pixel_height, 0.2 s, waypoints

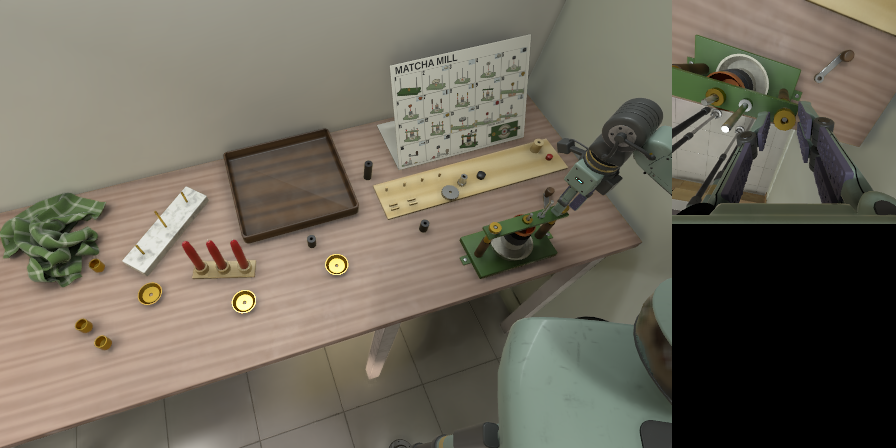R 497 777 504, 1 100 1, 82 -1 57, 32. Base. Camera 941, -1 86 51, 100 1 0

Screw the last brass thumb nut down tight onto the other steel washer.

R565203164499442500500 B500500500
